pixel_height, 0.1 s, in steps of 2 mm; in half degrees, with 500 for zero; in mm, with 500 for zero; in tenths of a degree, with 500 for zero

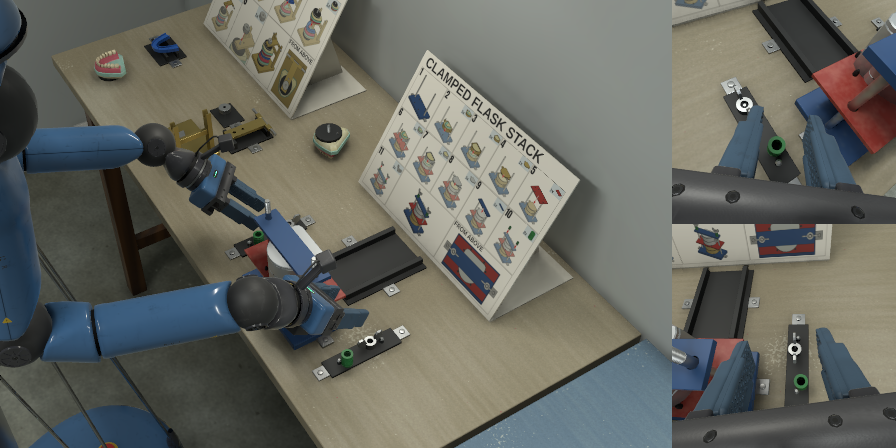R 2 1213 1008, 59 64 50, 66 -3 -75, 58. L -158 1268 1273, 76 65 -11, -14 0 -99, 38. Base. Camera 2174, -1 71 70, 100 1 0

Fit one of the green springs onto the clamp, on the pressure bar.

R345323462501505502500 L255212453 B500500500
